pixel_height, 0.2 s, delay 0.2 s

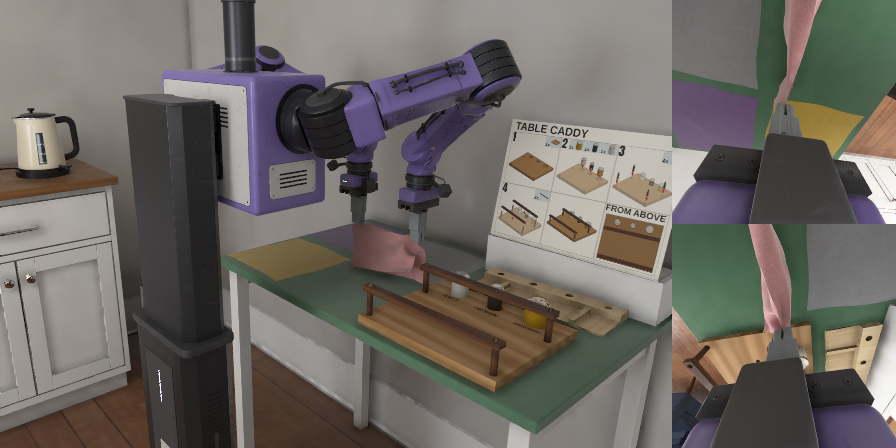R 200 431 1310, 0 100 0, 75 0 66, 2. L 64 431 1461, 0 100 0, -75 0 -66, 2. Base. Camera 567, 0 29 96, 100 -1 0

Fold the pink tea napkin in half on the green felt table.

R413239128500500500501 L355221127500500500501 B500500500
